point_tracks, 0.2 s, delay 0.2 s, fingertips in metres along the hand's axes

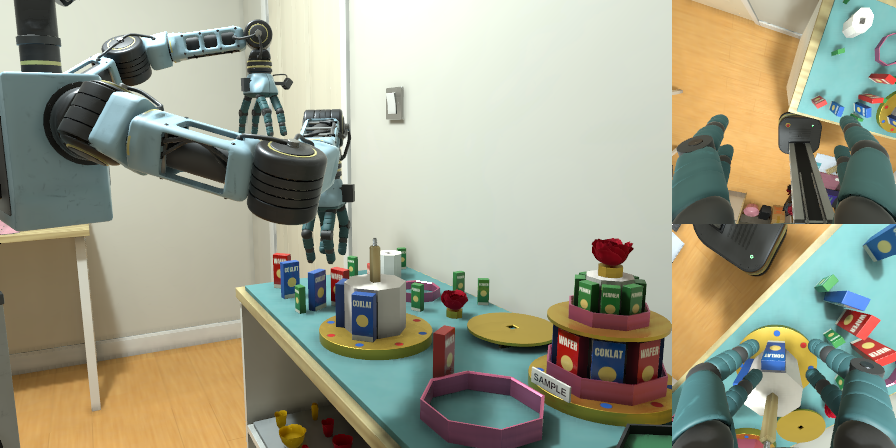R -16 50 1063, 2 98 18, 31 -18 93, 50, tips 19 -33 131, 19 33 131, -19 32 131, -19 -33 131. L -180 -227 1420, 1 98 18, 62 13 -77, 112, tips 19 66 131, 19 -66 131, -19 -66 131, -19 66 131. Base. Camera 398, -2 -98 -18
0: (324.3, 184.5, 1.041)
1: (319.7, 254.6, 1.030)
2: (332.1, 246.2, 1.095)
3 thumb: (0.019, -0.033, 0.131)
4 index: (0.019, 0.033, 0.131)
5 middle: (-0.019, 0.032, 0.131)
6 ring: (-0.019, -0.033, 0.131)
10: (259.1, 78.6, 1.398)
11: (275.8, 129.6, 1.369)
12: (247.1, 129.2, 1.470)
13 thumb: (0.019, 0.066, 0.131)
14 index: (0.019, -0.066, 0.131)
15 middle: (-0.019, -0.066, 0.131)
16 ring: (-0.019, 0.066, 0.131)
base: (0.000, 0.000, 0.000)

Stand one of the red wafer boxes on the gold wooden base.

0: (349.1, 175.7, 1.138)
1: (350.4, 239.8, 1.124)
2: (350.0, 232.8, 1.193)
5 middle: (-0.019, 0.033, 0.131)
10: (259.3, 78.8, 1.400)
11: (276.0, 129.8, 1.370)
12: (247.4, 129.4, 1.472)
